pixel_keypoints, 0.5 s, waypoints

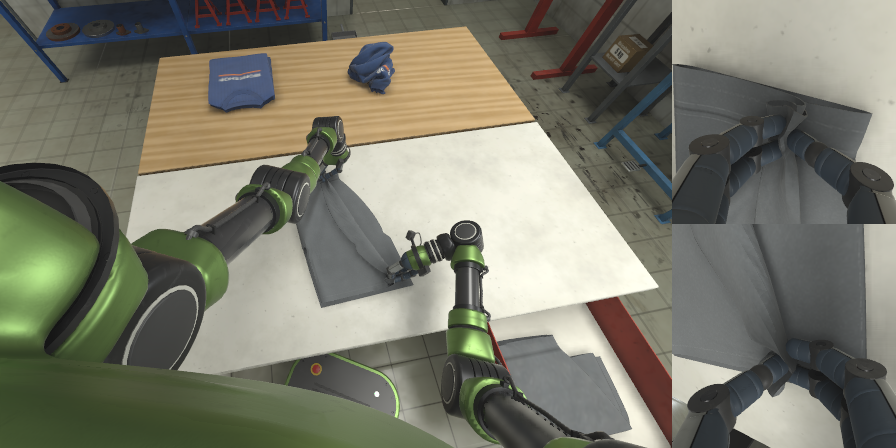R 168 152 873, -44 52 73, 87 5 50, 0, tips 0 -4 144, 12 10 146, -12 8 146. L -41 -169 1057, -36 47 80, 88 -11 46, 0, tips 0 11 144, 12 -7 147, -12 -7 146. Base. Head 20 60. Camera 1664, 0 -50 -87

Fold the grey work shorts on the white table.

R583550495548576483565575508t500470501i500522500m500524500 L500393498496427508480428488t500522501i500475500m500475500 B500500500
